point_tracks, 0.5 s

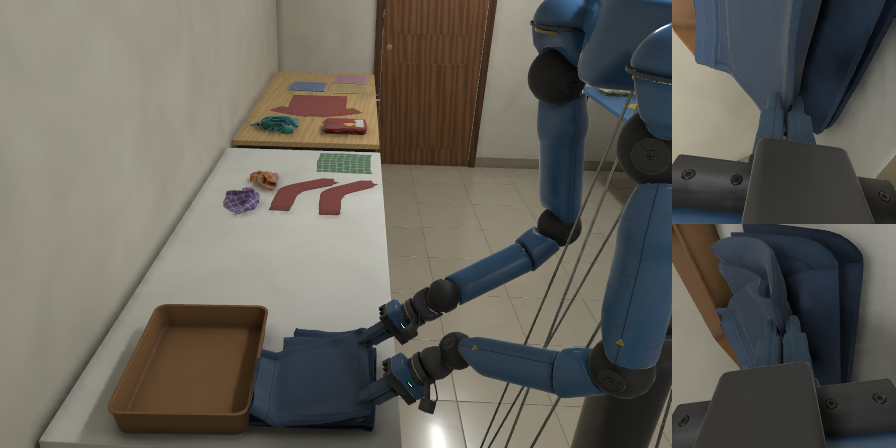R 72 285 1382, -80 53 29, 60 73 34, 6. L 66 373 1208, -80 52 28, 60 73 34, 7. Base. Camera 950, 2 -89 -45
0: (405.5, 316.1, 1.348)
1: (361.2, 336.1, 1.378)
2: (367.5, 343.1, 1.387)
10: (413.0, 372.5, 1.174)
11: (369.4, 401.7, 1.213)
12: (362.0, 393.7, 1.204)
base: (0.000, 0.000, 0.000)

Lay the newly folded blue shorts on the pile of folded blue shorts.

0: (407.8, 325.1, 1.360)
1: (363.3, 343.7, 1.389)
2: (369.0, 350.6, 1.398)
10: (415.5, 382.1, 1.186)
11: (371.0, 409.9, 1.223)
12: (364.0, 401.9, 1.214)
